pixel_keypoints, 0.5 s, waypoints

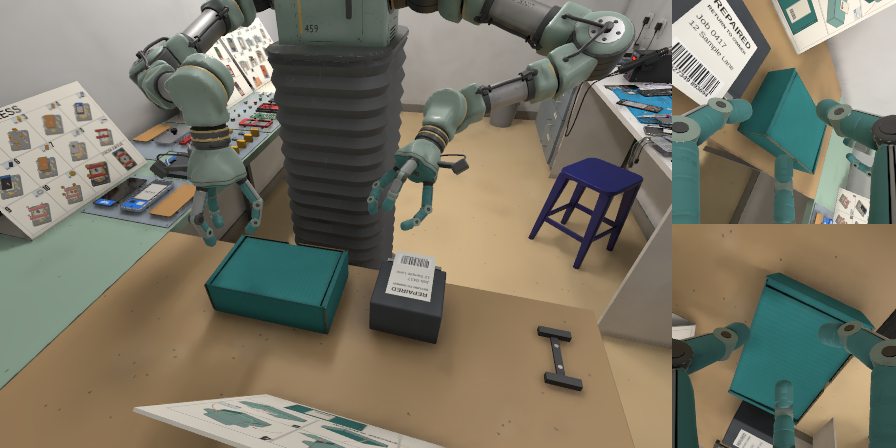R -196 8 645, 2 90 43, 40 -40 83, 64, tips 0 -40 146, 34 21 147, -35 20 147. L 99 -23 666, -52 84 -19, -19 -32 -93, 61, tips 0 39 147, 33 -19 147, -33 -19 147. Base. Camera 555, -4 -79 -61

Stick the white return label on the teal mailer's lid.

R380410489376521499400500474t500510499i488492498m512493498 L609436579581487576579507518t500483499i486509499m514509499
